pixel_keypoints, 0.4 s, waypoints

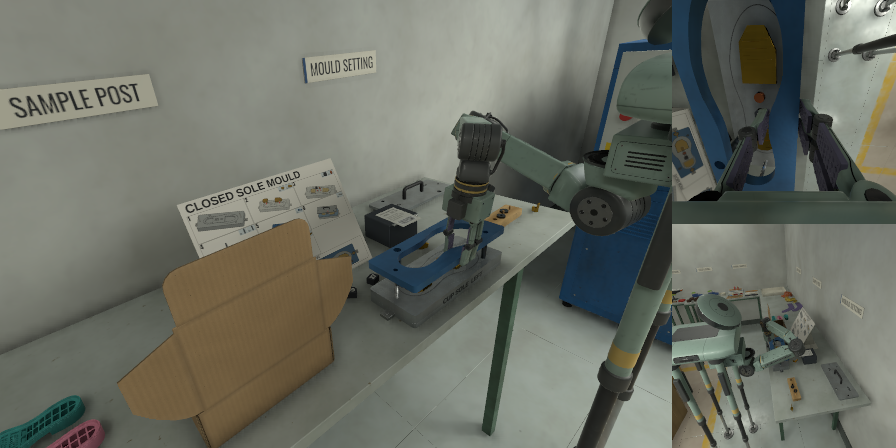R 272 57 783, 2 85 52, 63 39 -67, 37. Base. Camera 531, -9 -89 -44

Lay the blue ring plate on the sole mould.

R630471501613534497630547508 B500500500
